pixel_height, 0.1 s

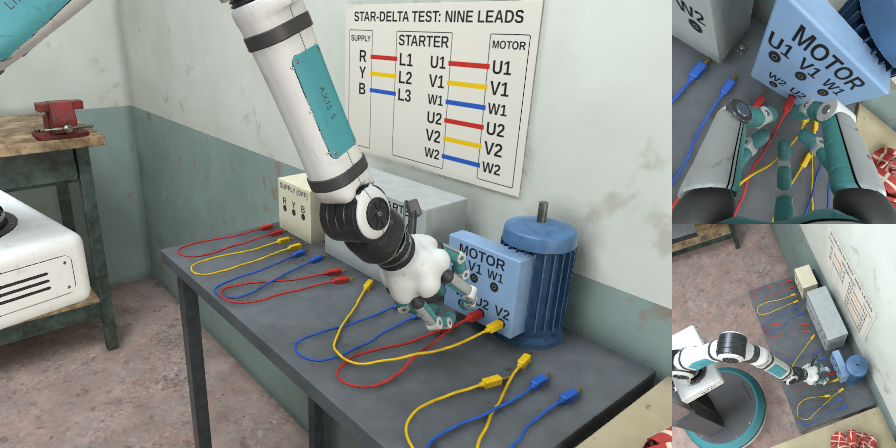R 173 404 752, 59 70 40, 36 22 -91, 36, tips 0 -26 146, 28 -9 146, 16 22 146, -15 21 146, -26 -8 146. Base. Camera 493, 0 35 94, 100 0 0

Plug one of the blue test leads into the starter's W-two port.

R422286089500498501501t500499500i498501501m500500500r499501500l500500501 B500500500
